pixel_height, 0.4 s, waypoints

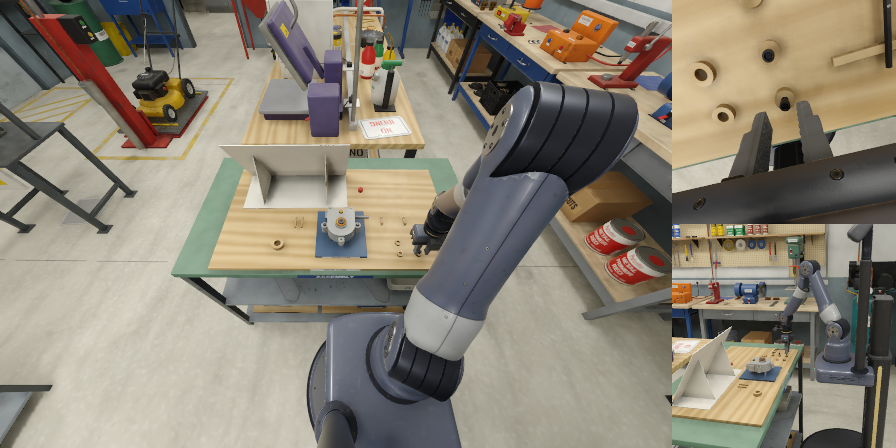R 285 658 363, 0 100 -1, 100 0 -1, 26. Base. Head 0 54. Camera 714, 0 81 58, 100 0 0

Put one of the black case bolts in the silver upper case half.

R420251046500500500474
